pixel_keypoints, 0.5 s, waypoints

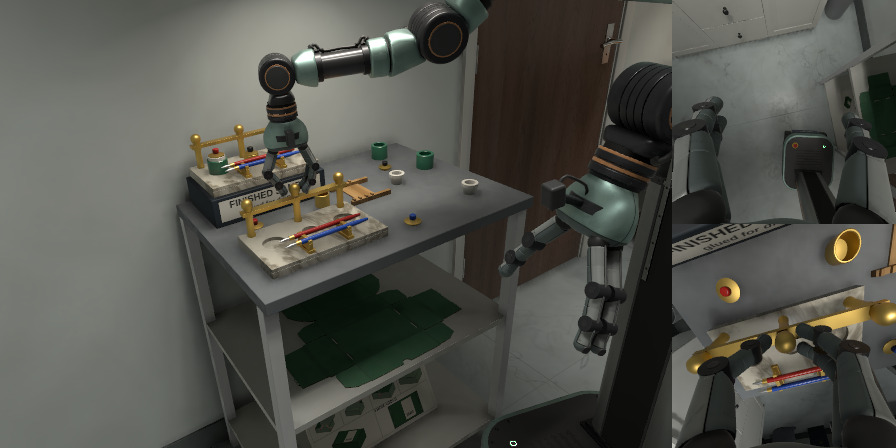R -90 -79 1091, 10 88 47, 94 -24 25, 26, tips 0 -22 146, 12 21 147, -12 22 146. L 239 85 588, -35 88 32, -29 -43 85, 126, tips 0 75 145, 12 -74 147, -12 -74 147. Base. Camera 534, -6 -88 -46

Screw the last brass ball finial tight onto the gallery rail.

R450361496449450487465435510t500498500i500502500m500501500 L761470500 B500500500
